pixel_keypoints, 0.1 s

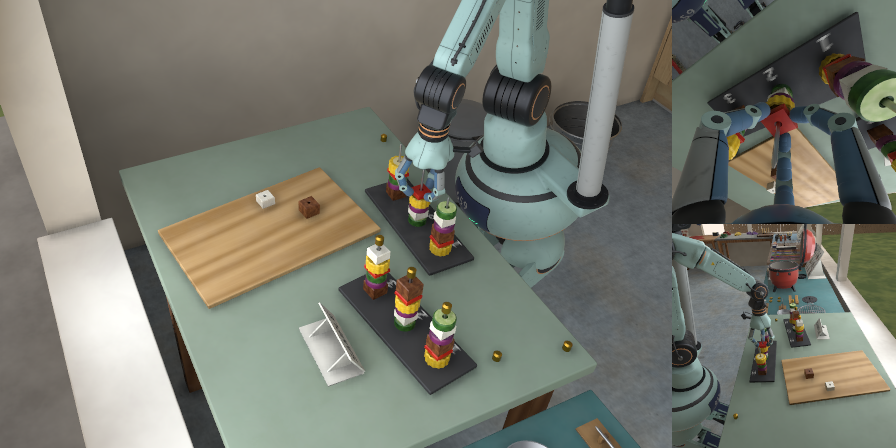R 183 -70 1462, -3 71 71, -55 58 -60, 32, tips 0 -27 147, 15 8 144, -24 14 147. Base. Camera 1054, 2 -73 -69

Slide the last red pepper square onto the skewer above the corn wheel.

R593379497593434500579458495t500493499i509505500m494503499 B500500500
